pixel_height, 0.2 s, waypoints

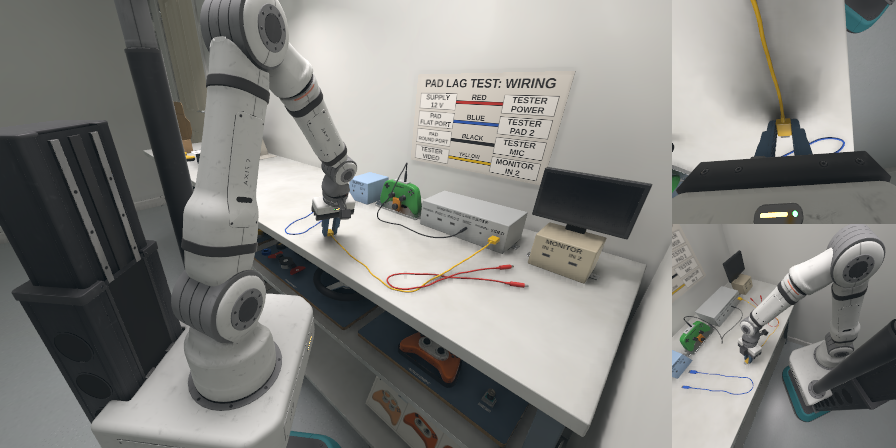R -26 409 810, -14 94 31, -92 -1 -38, 20. Base. Camera 434, -1 43 90, 100 2 0

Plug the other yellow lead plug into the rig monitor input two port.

R337221059503509499480 B500500500
